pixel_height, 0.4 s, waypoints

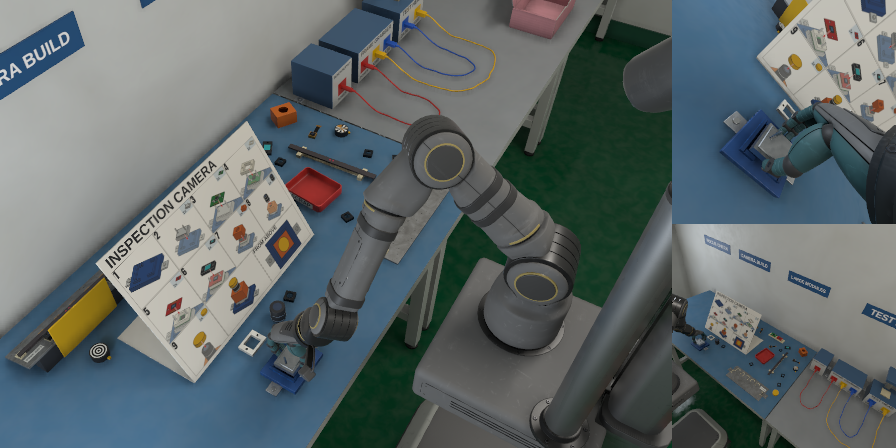R -85 1058 615, 8 100 1, -85 6 53, 39, tips 13 12 104, 17 63 105, 3 63 105. Base. Camera 1092, 0 75 67, 100 0 0

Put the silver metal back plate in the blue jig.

R286356033500500500485t501522495i500485497m500493498 B500500500
